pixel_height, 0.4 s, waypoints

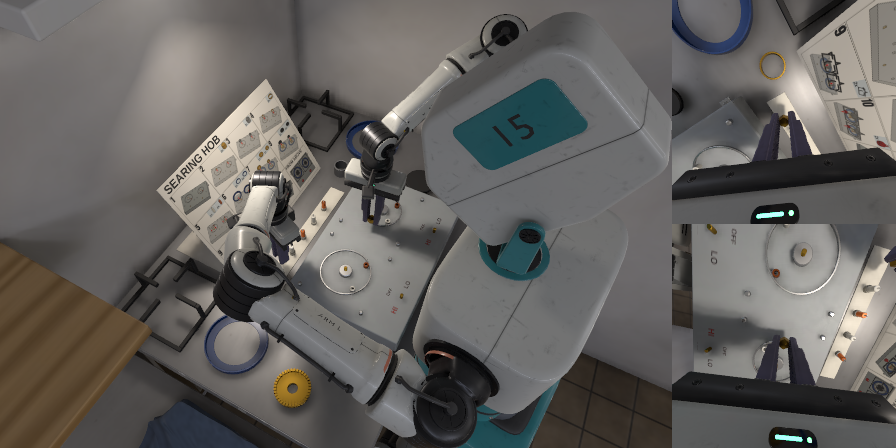R 80 934 688, 0 100 0, -92 0 39, 16. L -141 972 605, -1 100 1, -63 -1 78, 16. Base. Camera 1032, -1 81 58, 100 1 0

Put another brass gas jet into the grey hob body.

R371216098500500500484 L279248086499500500484 B500500500
